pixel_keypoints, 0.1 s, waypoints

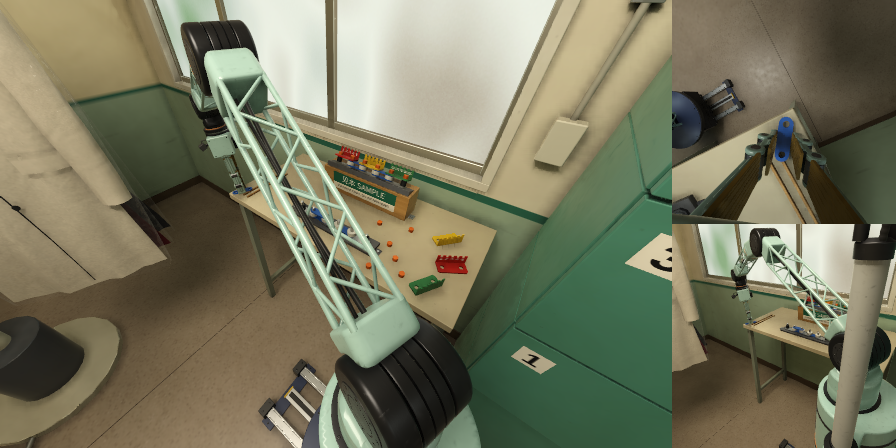R -419 -165 1117, 12 77 63, -28 -58 77, 27. Base. Camera 665, 0 -74 -68

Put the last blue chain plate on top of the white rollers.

R393398487403439493403434484 B500500500
